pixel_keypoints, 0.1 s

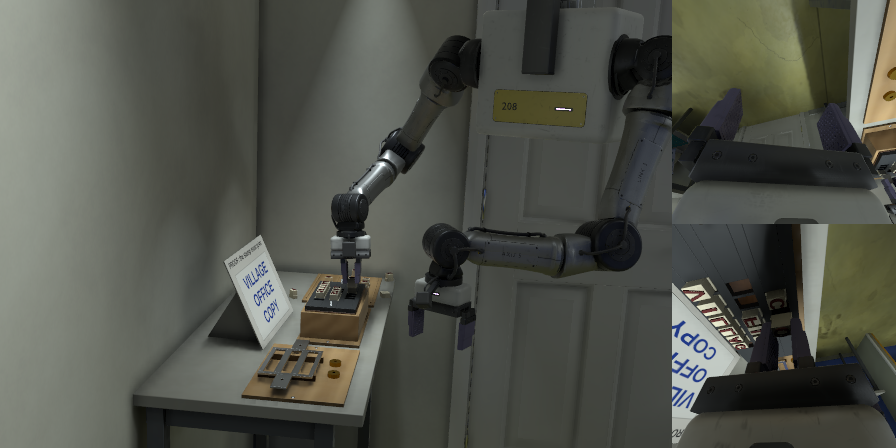R 39 133 1866, 2 100 6, 99 -1 -13, 19. L 196 209 1420, -3 98 20, -79 -15 60, 94. Base. Camera 612, 3 -98 -19

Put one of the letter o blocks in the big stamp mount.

R513511500511583499518583501 L606572500577653500629674500 B500500500
